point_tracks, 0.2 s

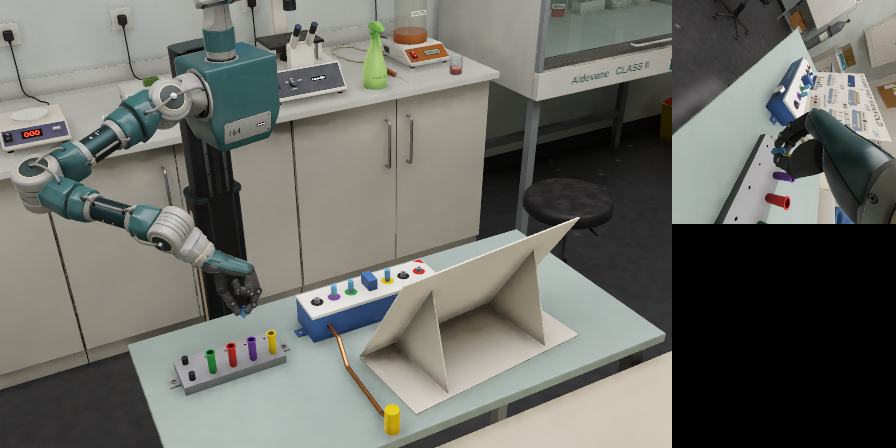R -193 172 1488, 19 96 19, 90 -25 35, 5, tips 15 37 124, 24 58 125, 6 55 125, -10 40 60, -21 40 54. Base. Camera 968, -4 -87 -49
0: (228.2, 250.8, 1.465)
1: (235.2, 308.4, 1.483)
2: (246.7, 304.9, 1.492)
3: (0.015, 0.037, 0.124)
4: (0.024, 0.058, 0.125)
5: (0.006, 0.055, 0.125)
6: (-0.010, 0.040, 0.060)
7: (-0.021, 0.040, 0.054)
base: (0.000, 0.000, 0.000)

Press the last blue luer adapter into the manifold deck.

0: (253.7, 238.3, 1.479)
1: (261.1, 294.9, 1.501)
2: (270.2, 292.2, 1.508)
3: (0.016, 0.045, 0.122)
4: (0.023, 0.054, 0.124)
5: (0.006, 0.051, 0.124)
6: (-0.010, 0.041, 0.057)
7: (-0.021, 0.040, 0.053)
